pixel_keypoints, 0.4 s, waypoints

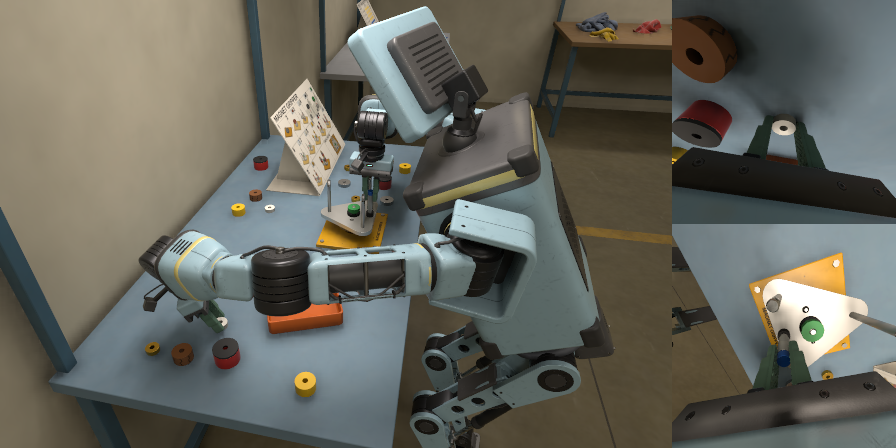R 97 -79 1277, 2 83 56, -96 -14 24, 16. L -268 220 1037, 38 73 57, -18 -55 81, 31. Base. Camera 774, -1 -83 -56

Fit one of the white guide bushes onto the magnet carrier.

R534405506537463506528462504 L352592500382633496382652504 B500500500
